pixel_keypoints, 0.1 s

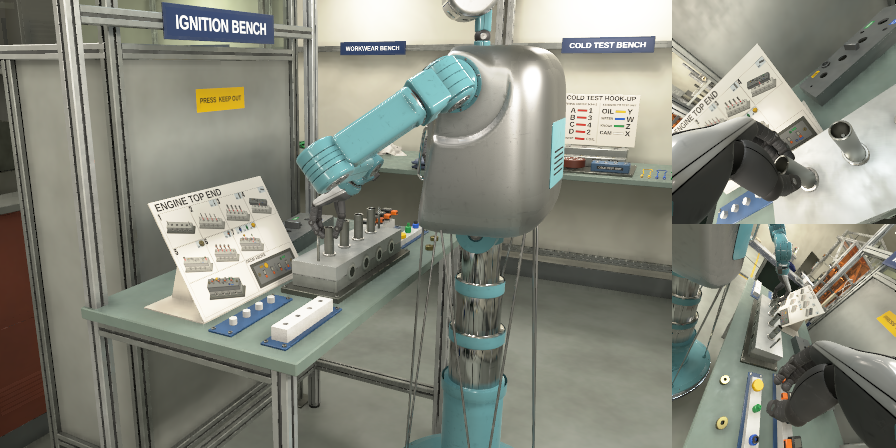R 327 -200 2011, 0 97 25, -85 13 -51, 22, tips 15 28 124, 24 65 126, 7 66 125. L -19 23 1619, 1 97 26, 95 7 -31, 17, tips 15 -30 124, 24 -63 125, 5 -61 125. Base. Camera 572, 0 -97 -25

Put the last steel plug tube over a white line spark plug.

R600351500603406499595408501t500500501m500501500 L491446500496514501488513499t501485496i499506498m500508497 B500500500
